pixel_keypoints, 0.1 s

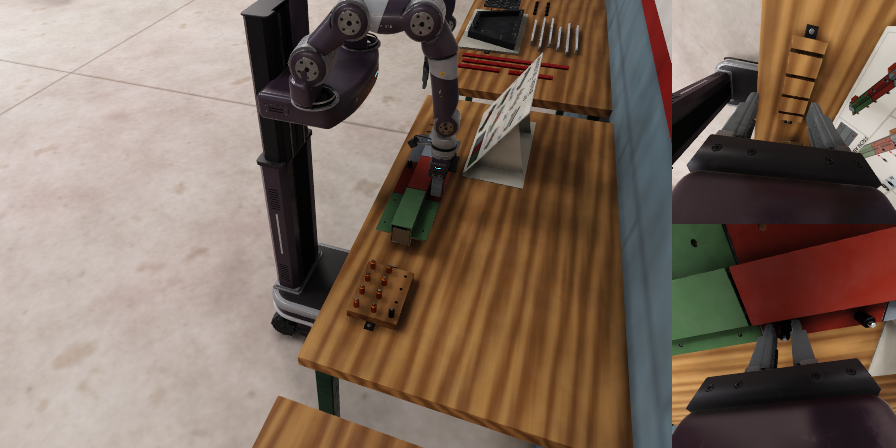R 294 -102 1407, 3 73 68, 37 -64 68, 23. L 354 -490 1724, 2 73 68, 93 23 -27, 68. Base. Camera 1855, -2 -73 -68

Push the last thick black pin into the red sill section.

R606383484599443485602430485 L602244500 B500500500
